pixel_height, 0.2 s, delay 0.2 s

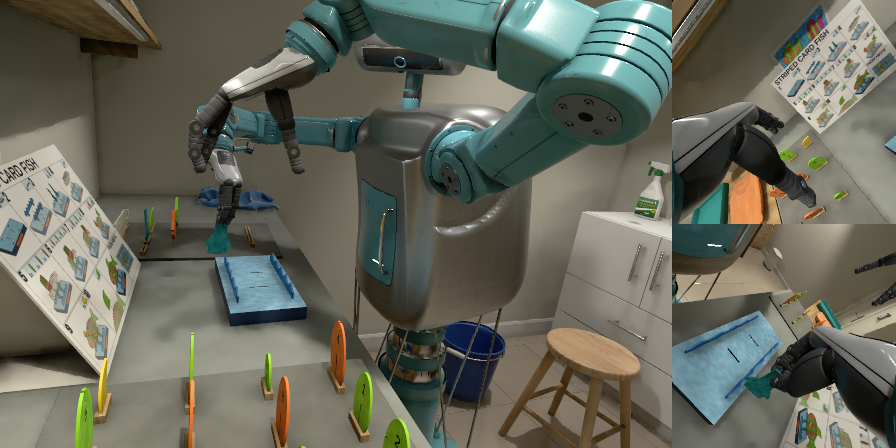R -214 253 857, -11 99 -8, 49 -1 -87, 0, tips 16 38 124, 24 53 125, 7 51 126. L -97 81 522, 0 100 0, 96 0 29, 96, tips 15 12 123, 21 -106 124, 4 -106 125. Base. Camera 399, 3 28 96, 100 -9 0

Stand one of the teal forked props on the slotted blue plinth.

R225217145502516485501t499505499i500498500m500497499 L250162317
